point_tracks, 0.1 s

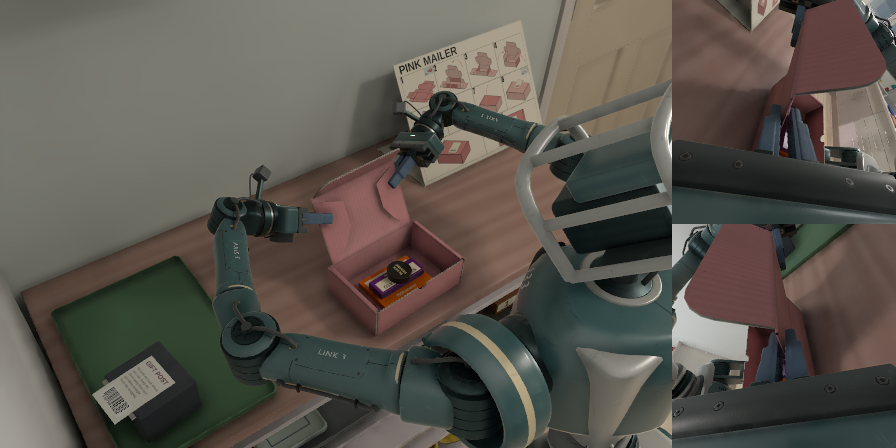R 117 -89 1363, -57 77 -27, -55 -12 82, 5. L -24 -11 1284, 81 0 58, 58 8 -81, 10. Base. Camera 1021, 0 -74 -68
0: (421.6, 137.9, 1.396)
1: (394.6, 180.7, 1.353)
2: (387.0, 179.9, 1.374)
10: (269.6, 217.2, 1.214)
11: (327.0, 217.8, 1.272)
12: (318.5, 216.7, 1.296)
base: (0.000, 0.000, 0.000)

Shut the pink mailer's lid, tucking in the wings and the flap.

0: (421.0, 137.6, 1.394)
1: (393.2, 180.8, 1.355)
2: (387.3, 180.0, 1.372)
10: (270.7, 215.7, 1.222)
11: (327.5, 216.8, 1.279)
12: (322.2, 215.8, 1.296)
